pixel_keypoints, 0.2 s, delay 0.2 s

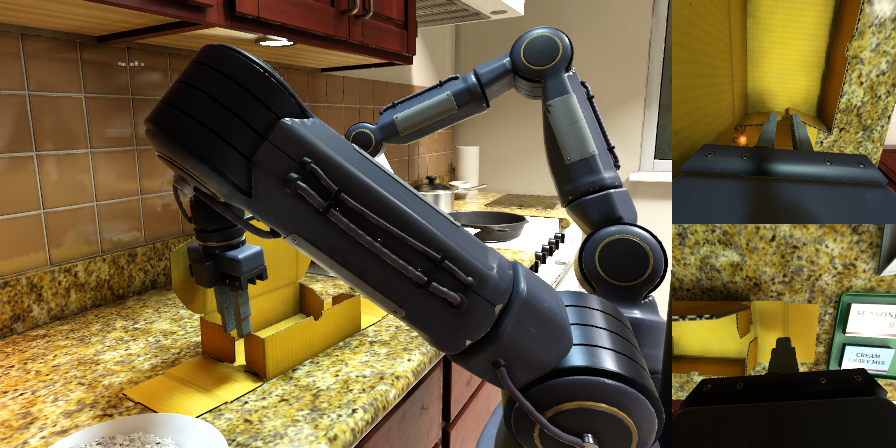R 24 71 965, -13 98 18, 55 -8 83, 0. L -143 145 744, 9 95 29, 79 11 -61, 20. Base. Camera 341, -2 -98 -19

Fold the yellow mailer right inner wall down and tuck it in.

R525491582524579580528576579 L387541501411664498390653502 B500500500
